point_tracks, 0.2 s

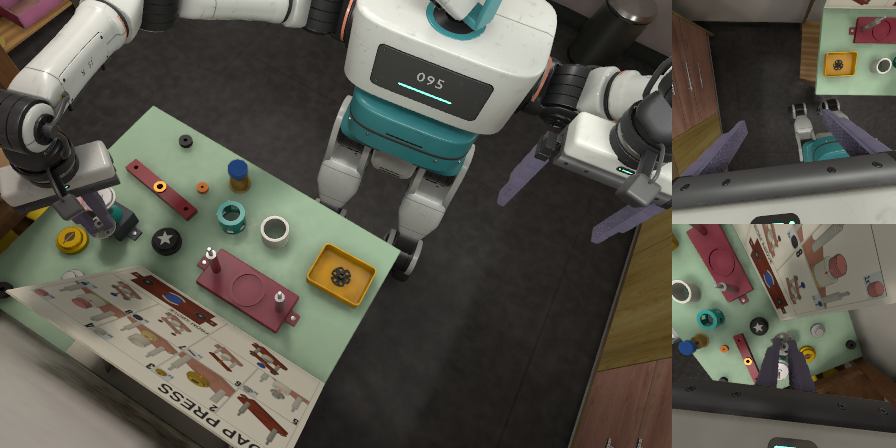R -379 -3 736, -12 42 90, -90 34 -28, 14. L 301 -15 642, -12 41 90, -92 -38 5, 128. Camera 1758, 12 -41 -90
0: (66.5, 183.8, 0.628)
1: (108.1, 217.3, 0.740)
2: (86.0, 224.6, 0.731)
10: (608.0, 167.6, 0.533)
11: (501.6, 192.6, 0.646)
12: (602.5, 232.7, 0.638)

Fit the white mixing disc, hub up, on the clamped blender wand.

0: (52.9, 153.7, 0.640)
1: (91.6, 192.2, 0.752)
2: (78.4, 196.3, 0.746)
10: (607.8, 167.5, 0.533)
11: (501.5, 192.6, 0.646)
12: (602.5, 232.7, 0.638)
